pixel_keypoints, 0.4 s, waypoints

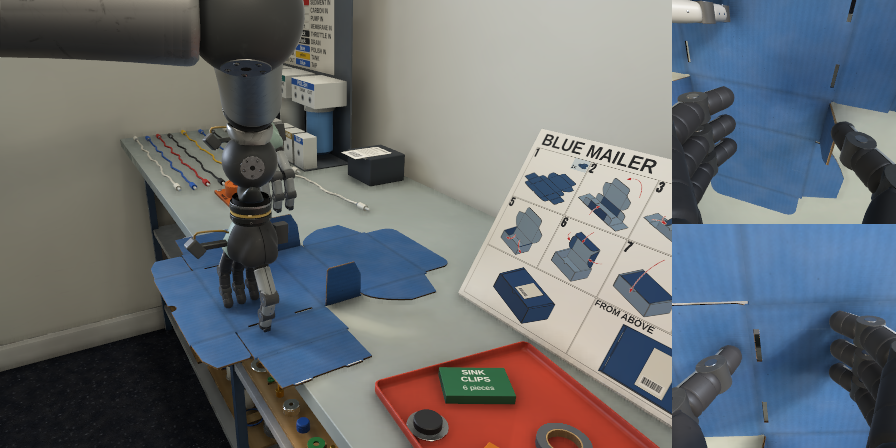R -128 129 846, -4 93 37, -54 -33 78, 70, tips 0 -43 145, 23 43 147, 0 44 146, -23 44 146. L -125 -42 977, 12 97 19, -51 -10 86, 75, tips 0 47 145, 23 -46 146, 0 -46 147, -23 -46 147. Base. Camera 1265, 0 -92 -39

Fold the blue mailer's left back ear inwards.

R420512502437640500413600506t500497500i500502500m500501500r500501501 L413367497413466493436470501t500495500i500505500m500505500r500504500 B500500500
